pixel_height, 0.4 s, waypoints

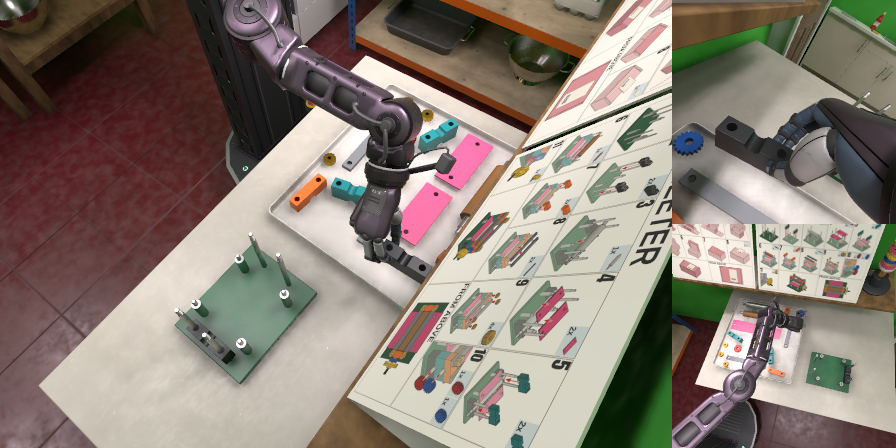R 55 670 318, 23 96 -16, -57 0 -82, 17, tips 13 24 105, 20 54 106, 6 54 106, -8 34 48, -18 34 43. Base. Camera 802, -4 88 48, 100 4 0

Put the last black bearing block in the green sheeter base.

R293227177501505500485t502517495i499492498m499491497r500500500l500500500 B500500500
